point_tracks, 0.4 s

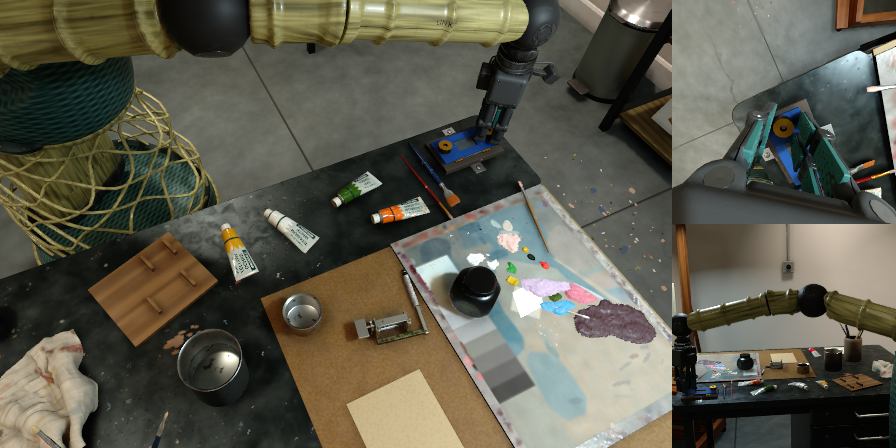R 296 -187 957, -1 56 83, -27 80 -54, 31. Base. Camera 1430, 1 -56 -83
0: (507.8, 75.7, 0.857)
1: (490.5, 116.7, 0.971)
2: (487.7, 135.1, 0.943)
base: (0.000, 0.000, 0.000)

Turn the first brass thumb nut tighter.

0: (499.9, 66.8, 0.830)
1: (480.1, 109.7, 0.943)
2: (483.0, 129.3, 0.915)
